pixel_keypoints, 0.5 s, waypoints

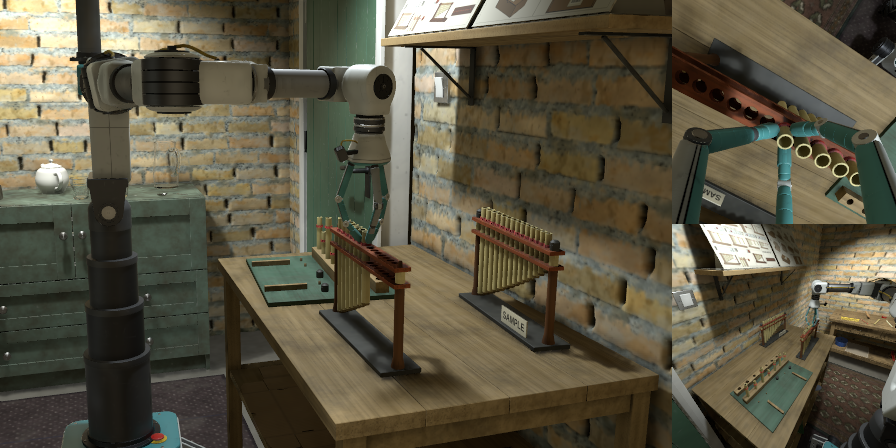R 60 24 1443, -1 97 23, -32 -22 92, 13, tips 0 -12 199, 11 7 199, -11 7 199. Base. Camera 1333, 1 -98 -20

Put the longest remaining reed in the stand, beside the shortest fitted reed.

R531427500533521497525514503t500495500i504502500m496502500 B500500500
